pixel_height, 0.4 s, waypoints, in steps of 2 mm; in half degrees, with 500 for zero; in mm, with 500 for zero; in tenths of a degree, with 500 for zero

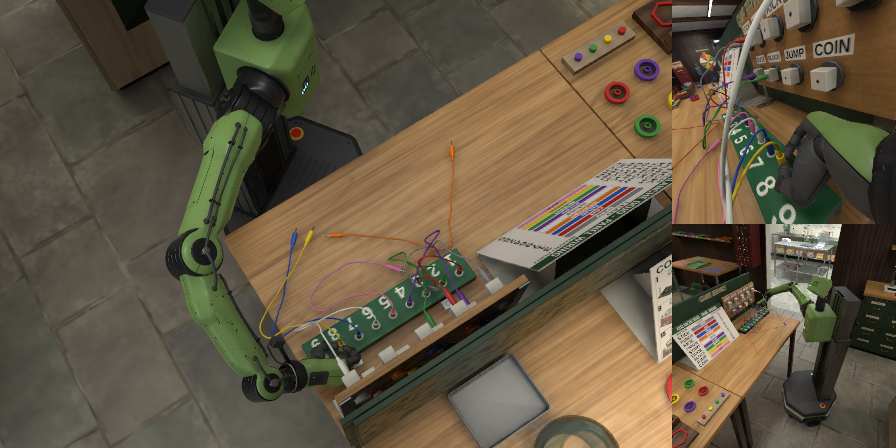R -81 1654 360, 25 71 66, 94 -3 -33, 1, tips 16 35 106, 19 56 108, 6 45 63, -10 43 56. Base. Camera 2512, -5 93 36, 100 6 0

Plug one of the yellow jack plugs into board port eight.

R342345426500501500499t502521487i504481487m500500500r500500500 B500500500
